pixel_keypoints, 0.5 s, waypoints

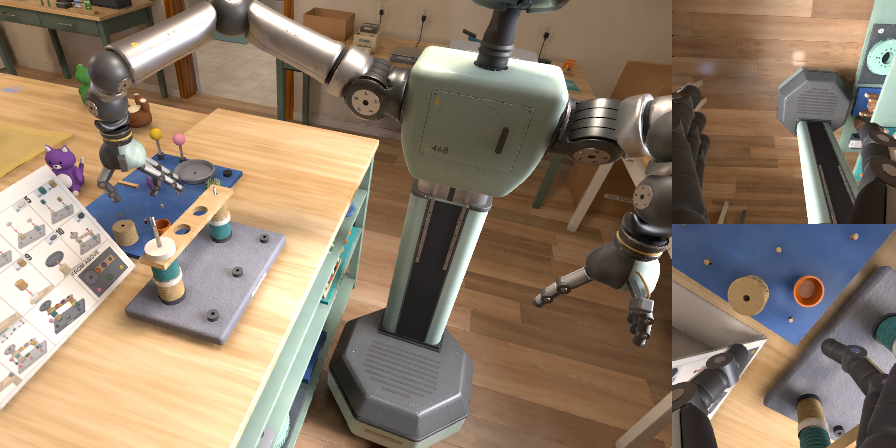R -480 -73 988, -9 74 67, 92 -20 35, 62, tips 0 -40 145, 23 101 131, 0 39 147, -23 102 129. L 419 148 686, -6 77 63, -94 -25 22, 126, tips 0 76 145, 23 -74 147, 0 -74 147, -23 -74 147. Base. Camera 1611, 7 -77 -63

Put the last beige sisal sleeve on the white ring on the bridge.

R272414551269476553301475532t500500500i500502498m500500500r500499501 L786554500704612500798651500 B501500500
